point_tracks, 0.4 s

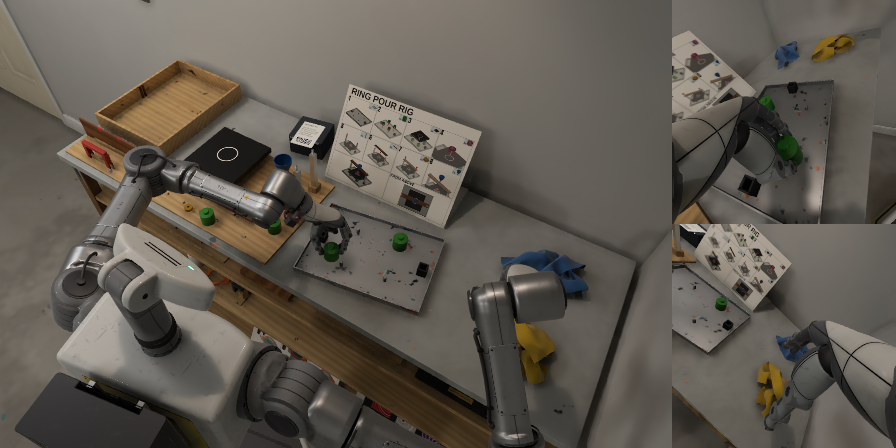R 340 164 1005, 0 64 77, 35 -72 60, 104, tips 9 -10 133, 26 112 135, 7 113 135, -11 43 72. L -13 67 1325, 6 81 59, -97 18 -15, 34, tips 14 -25 134, 27 -75 136, 7 -76 135, -11 -47 60. Base. Camera 2002, 0 -64 -77
0: (519.6, 270.0, 0.913)
1: (498.1, 329.6, 0.968)
2: (507.4, 279.7, 1.042)
3: (0.009, -0.010, 0.133)
4: (0.026, 0.112, 0.135)
5: (0.007, 0.113, 0.135)
6: (-0.011, 0.043, 0.072)
10: (327.2, 211.2, 1.254)
11: (320.3, 249.9, 1.321)
12: (339.9, 246.2, 1.329)
13: (0.014, -0.025, 0.134)
14: (0.027, -0.075, 0.136)
15: (0.007, -0.076, 0.135)
16: (-0.011, -0.047, 0.060)
base: (0.000, 0.000, 0.000)

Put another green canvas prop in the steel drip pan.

0: (519.7, 270.1, 0.912)
1: (498.0, 329.7, 0.967)
2: (507.3, 279.8, 1.042)
10: (366.0, 223.0, 1.234)
11: (360.4, 260.9, 1.303)
12: (374.5, 257.8, 1.309)
13: (0.017, -0.054, 0.125)
14: (0.024, -0.059, 0.131)
15: (0.006, -0.061, 0.130)
16: (-0.011, -0.046, 0.060)
